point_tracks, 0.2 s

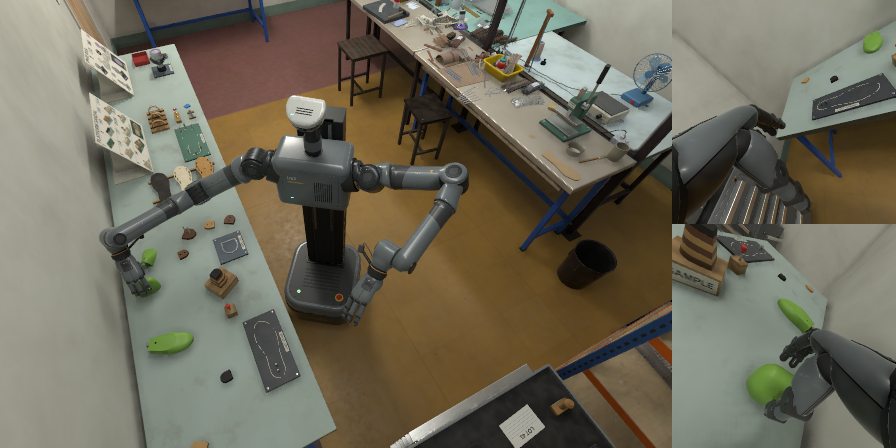R -765 230 1442, -1 58 82, 49 71 -50, 65, tips 17 6 123, 27 87 125, 6 88 124, -16 88 121. L 71 275 1225, -10 69 71, 56 -55 61, 96, tips 17 13 122, 29 -106 123, 6 -107 125, -18 -107 121. Base. Camera 2168, 0 -59 -81
0: (130.2, 266.0, 1.344)
1: (141.5, 272.1, 1.464)
2: (146.2, 289.0, 1.421)
3: (0.017, 0.006, 0.123)
4: (0.027, 0.087, 0.125)
5: (0.006, 0.088, 0.124)
6: (-0.016, 0.088, 0.121)
10: (361.0, 283.6, 1.140)
11: (364.6, 292.4, 1.261)
12: (346.5, 316.0, 1.190)
13: (0.017, 0.013, 0.122)
14: (0.029, -0.106, 0.123)
15: (0.006, -0.107, 0.125)
16: (-0.018, -0.107, 0.121)
base: (0.000, 0.000, 0.000)

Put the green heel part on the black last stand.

0: (133.9, 269.4, 1.367)
1: (144.7, 275.2, 1.486)
2: (149.4, 291.9, 1.444)
10: (361.0, 283.7, 1.140)
11: (364.5, 292.5, 1.261)
12: (346.5, 316.1, 1.190)
